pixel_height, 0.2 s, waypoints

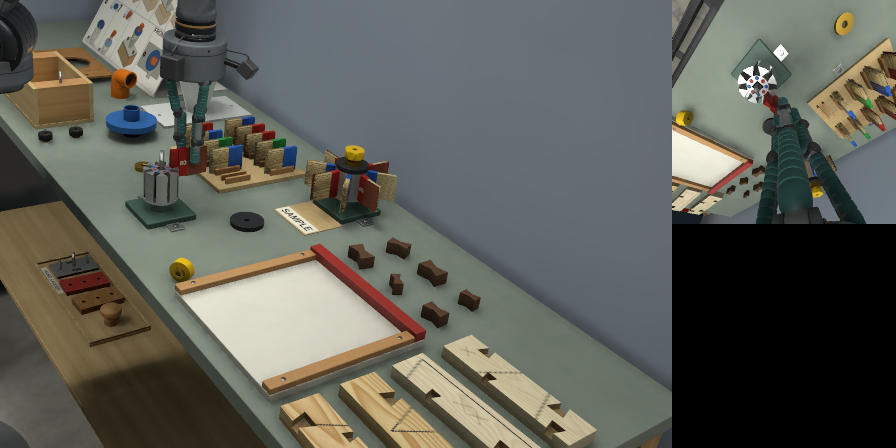R -175 582 1284, 0 100 0, -57 0 82, 14. Base. Camera 685, 6 47 88, 99 -12 0

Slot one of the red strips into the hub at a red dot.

R190162084500500500495 B500500500
